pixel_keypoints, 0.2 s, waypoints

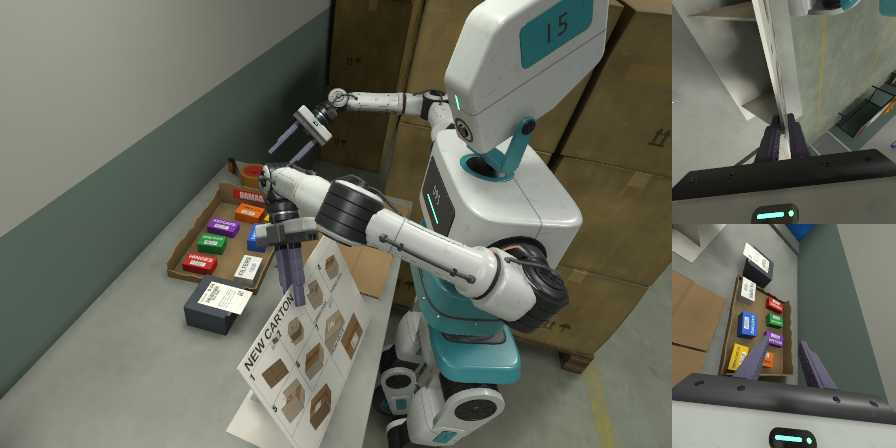R -173 -201 1288, -70 71 -9, -68 -70 -22, 55. L -85 158 870, 13 99 -4, 86 -13 -50, 15. Base. Camera 911, 10 -78 -62

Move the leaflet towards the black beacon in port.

R470361500 L451527500464612502453613498 B500500500
